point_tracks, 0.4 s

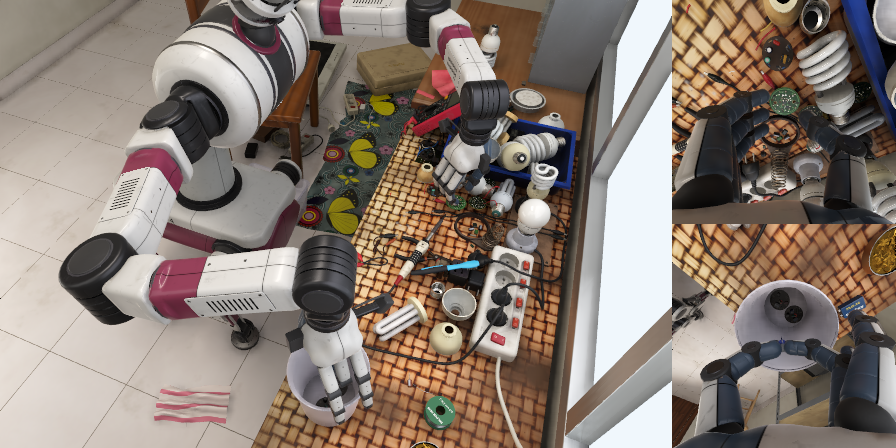R -12 209 754, 0 64 77, 47 68 -57, 2, tips 0 -12 129, 23 77 145, 0 8 130, -23 78 145. L 270 -77 1092, 0 64 77, 90 -33 28, 34, tips 0 27 145, 23 -25 146, 0 -25 146, -23 -25 146. Camera 844, 0 -64 -76
0: (326.2, 322.5, 0.662)
1: (323.9, 355.5, 0.760)
2: (330.5, 367.5, 0.748)
3: (0.000, -0.012, 0.129)
4: (0.023, 0.077, 0.145)
5: (0.000, 0.008, 0.130)
6: (-0.023, 0.078, 0.145)
10: (470.1, 146.0, 0.999)
11: (468.8, 183.8, 1.099)
12: (448.3, 191.6, 1.084)
13: (0.000, 0.027, 0.145)
14: (0.023, -0.025, 0.146)
15: (0.000, -0.025, 0.146)
16: (-0.023, -0.025, 0.146)

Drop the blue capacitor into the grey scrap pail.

0: (326.1, 322.3, 0.662)
1: (321.4, 350.9, 0.765)
2: (333.0, 371.9, 0.743)
3: (0.000, -0.019, 0.129)
4: (0.023, 0.089, 0.139)
5: (0.000, 0.017, 0.130)
6: (-0.023, 0.091, 0.138)
10: (467.3, 155.8, 1.020)
11: (466.4, 192.1, 1.120)
12: (446.1, 199.9, 1.104)
14: (0.023, -0.025, 0.147)
15: (0.000, -0.025, 0.147)
16: (-0.023, -0.025, 0.147)
